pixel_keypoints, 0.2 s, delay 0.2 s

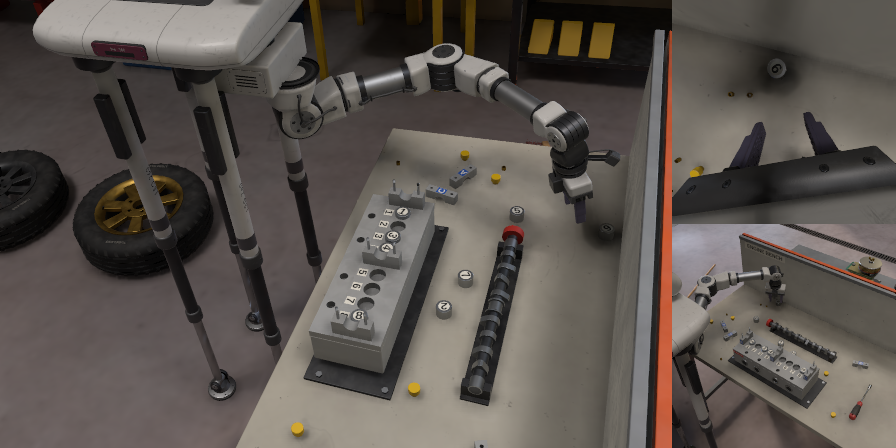R 532 -35 1534, 30 67 68, 13 67 -73, 54. Base. Camera 1997, -11 -73 -68

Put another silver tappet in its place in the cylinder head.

R758422520761464515767496516 B500500500
